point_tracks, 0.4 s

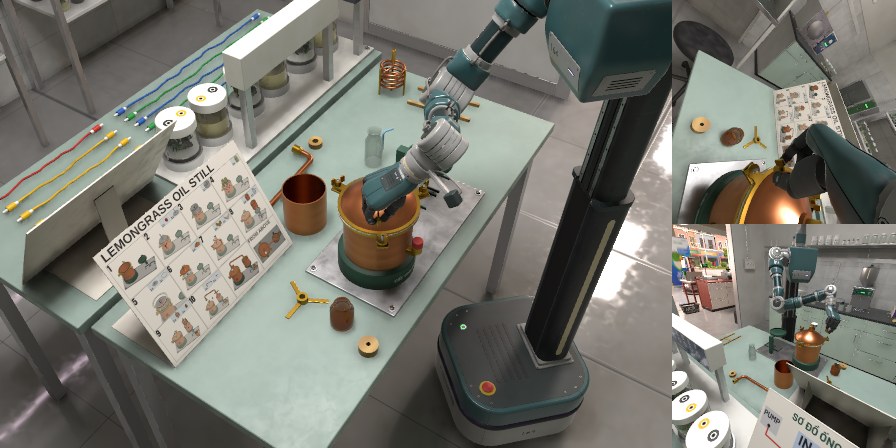R 88 -11 1379, -8 49 87, -94 26 -23, 1, tips 15 36 125, 16 60 125, 7 44 66, -10 42 60, -22 41 54. Base. Camera 1250, -1 -69 -73
0: (386.6, 185.9, 1.275)
1: (383.0, 216.0, 1.382)
2: (373.4, 218.8, 1.377)
3: (0.015, 0.036, 0.125)
4: (0.016, 0.060, 0.125)
5: (0.007, 0.044, 0.066)
6: (-0.010, 0.042, 0.060)
7: (-0.022, 0.041, 0.054)
base: (0.000, 0.000, 0.000)

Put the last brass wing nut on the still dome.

0: (391.2, 198.3, 1.281)
1: (386.8, 227.6, 1.387)
2: (377.9, 230.2, 1.383)
3: (0.016, 0.042, 0.123)
4: (0.017, 0.054, 0.124)
base: (0.000, 0.000, -0.001)
